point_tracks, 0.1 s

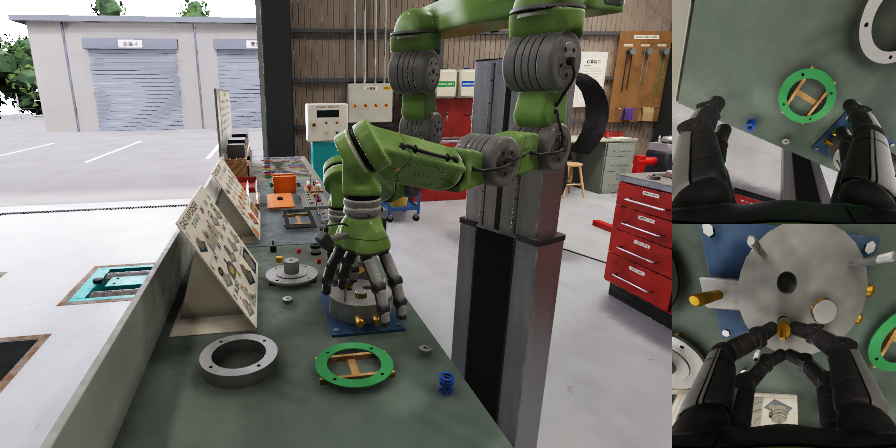R 15 134 1096, 1 96 27, 27 26 -93, 11, tips 18 -13 146, 18 13 146, -18 6 146, -18 -5 146. L 44 128 767, 1 96 28, -62 -21 75, 126, tips 18 74 147, 18 -74 147, -18 -74 147, -18 74 147. Base. Camera 519, -1 -96 -28
0: (340.5, 230.8, 1.064)
1: (339.3, 275.9, 1.110)
2: (342.8, 280.6, 1.082)
3: (0.018, -0.013, 0.146)
4: (0.018, 0.013, 0.146)
5: (-0.018, 0.006, 0.146)
6: (-0.018, -0.005, 0.146)
10: (361.2, 230.8, 0.733)
11: (334.0, 284.7, 0.822)
12: (391.6, 314.2, 0.712)
13: (0.018, 0.074, 0.147)
14: (0.018, -0.074, 0.147)
15: (-0.018, -0.074, 0.147)
16: (-0.018, 0.074, 0.147)
base: (0.000, 0.000, 0.000)

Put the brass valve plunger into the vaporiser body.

0: (340.3, 231.8, 1.064)
1: (339.7, 277.7, 1.106)
2: (342.0, 280.8, 1.088)
3: (0.018, -0.012, 0.146)
4: (0.018, 0.012, 0.146)
5: (-0.018, 0.005, 0.146)
6: (-0.018, -0.004, 0.146)
10: (361.1, 230.7, 0.733)
11: (333.9, 284.7, 0.822)
12: (391.5, 314.1, 0.712)
